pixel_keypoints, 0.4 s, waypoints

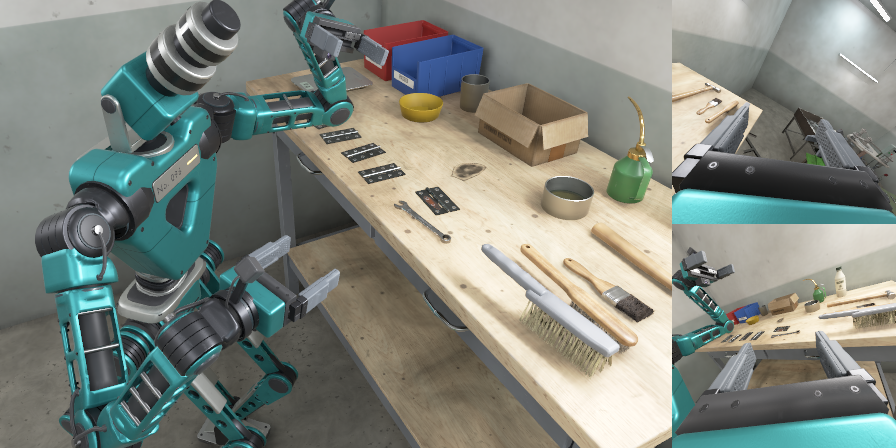R -43 57 825, 64 -42 65, 76 49 -43, 84. L 39 -302 1004, 51 55 -66, -80 2 -60, 94. Camera 1614, -2 -81 -59

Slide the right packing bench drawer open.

R446642612491560571516609614 L487208500
